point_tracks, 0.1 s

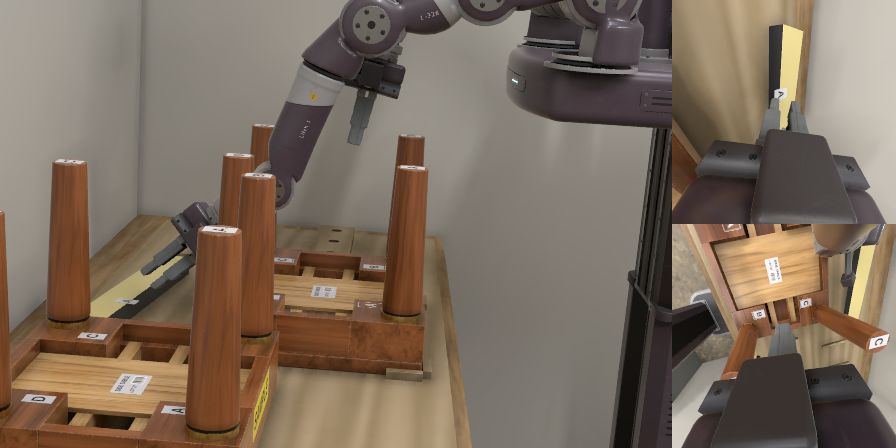R 30 -134 1731, -26 96 8, -96 -26 2, 0. L -268 76 1665, -79 59 14, -59 -80 7, 15. Base. Camera 1391, 6 -97 -22
0: (374.8, 60.3, 1.720)
1: (360.7, 137.6, 1.730)
2: (348.2, 134.3, 1.731)
10: (217.2, 226.1, 1.647)
11: (147.7, 264.6, 1.666)
12: (161.4, 283.6, 1.664)
base: (0.000, 0.000, 0.000)

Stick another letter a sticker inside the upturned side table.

0: (392.9, 68.4, 1.719)
1: (378.4, 145.8, 1.726)
2: (365.9, 142.3, 1.726)
10: (213.7, 230.4, 1.647)
11: (144.8, 270.2, 1.665)
12: (159.4, 288.7, 1.666)
